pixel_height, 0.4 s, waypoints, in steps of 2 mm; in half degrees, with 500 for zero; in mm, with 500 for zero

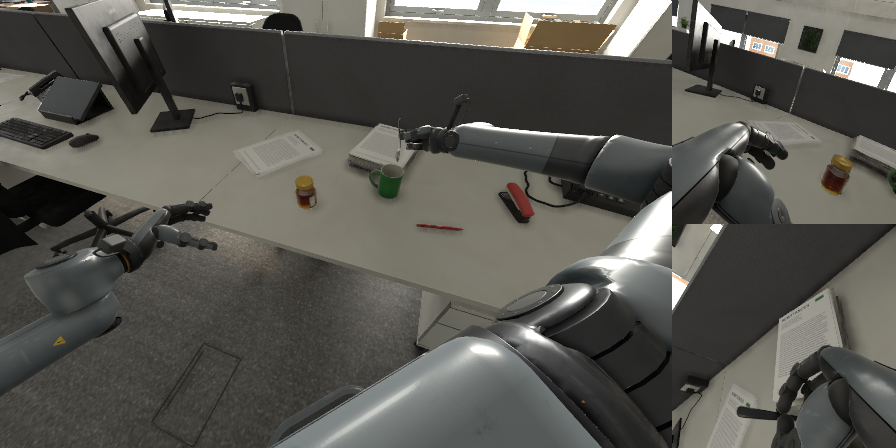R 189 360 675, -93 20 32, 37 47 80, 0, tips 17 35 107, 24 51 109, 6 44 69, -13 41 62. L -290 402 348, 73 56 40, 39 14 -91, 88, tips 17 6 124, 28 -99 125, 6 -99 124, -17 -99 121. Camera 1304, 0 75 66, 100 0 0

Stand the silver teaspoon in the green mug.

R397148449490499519500t501504498i500496498m500500500r500500500 L206226451500500500501t500500500i500500500m500500500r500500500
